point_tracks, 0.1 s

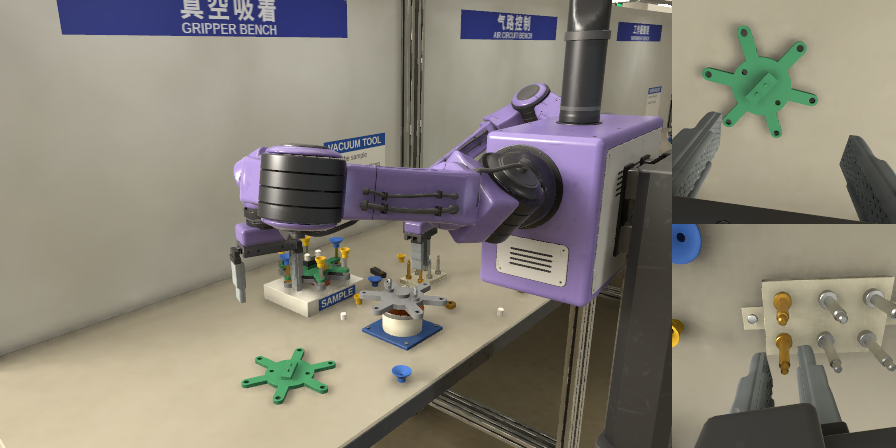R 225 103 1445, 3 96 28, 59 -25 77, 23. L -120 116 982, 3 96 29, -91 14 -39, 94. Base. Camera 585, -3 -96 -29
0: (420.3, 218.2, 1.411)
1: (415.8, 264.1, 1.429)
2: (423.5, 259.2, 1.462)
10: (264.0, 223.4, 0.948)
11: (237.4, 293.4, 0.959)
12: (297.9, 281.4, 1.004)
base: (0.000, 0.000, 0.000)

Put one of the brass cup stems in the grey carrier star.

0: (420.2, 224.2, 1.416)
1: (415.7, 269.9, 1.433)
2: (423.3, 264.9, 1.466)
10: (264.0, 223.4, 0.948)
11: (237.4, 293.3, 0.959)
12: (297.9, 281.3, 1.004)
